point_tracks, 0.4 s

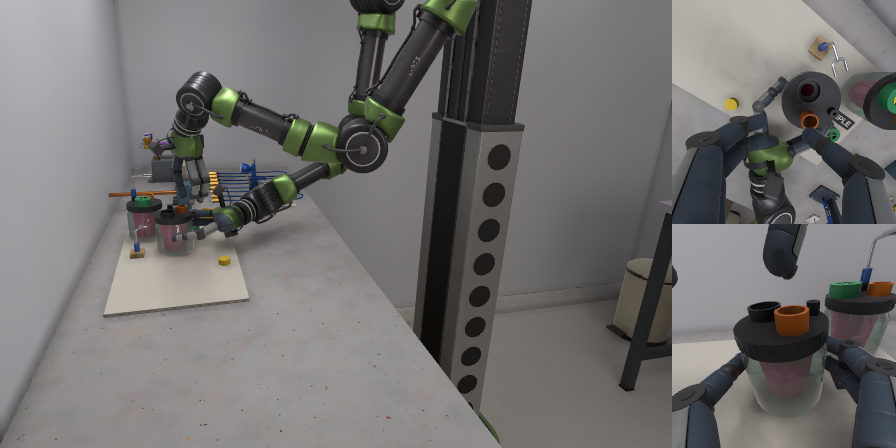R -370 15 1142, -93 25 -26, -33 -32 89, 77, tips 0 -46 145, 12 48 146, -12 48 146. L -332 -67 1103, -3 94 33, -72 -25 65, 38, tips 0 29 145, 12 -27 146, -12 -27 146. Base. Camera 1312, 3 -94 -33
0: (227.9, 217.0, 1.173)
1: (178.0, 236.8, 1.099)
2: (176.3, 222.9, 1.185)
3: (0.000, -0.046, 0.145)
4: (0.012, 0.048, 0.146)
5: (-0.012, 0.048, 0.146)
10: (184.5, 140.4, 1.063)
11: (181.7, 190.6, 1.122)
12: (195.1, 196.1, 1.084)
13: (0.000, 0.029, 0.145)
14: (0.012, -0.027, 0.146)
15: (-0.012, -0.027, 0.146)
base: (0.000, 0.000, 0.000)

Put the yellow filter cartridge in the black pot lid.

0: (228.1, 217.5, 1.173)
1: (178.2, 236.2, 1.106)
2: (176.8, 224.3, 1.179)
3: (0.000, -0.023, 0.142)
4: (0.012, 0.028, 0.145)
5: (-0.012, 0.028, 0.145)
10: (215.1, 175.7, 1.027)
11: (206.1, 227.3, 1.075)
12: (229.9, 230.8, 1.059)
13: (0.000, 0.028, 0.146)
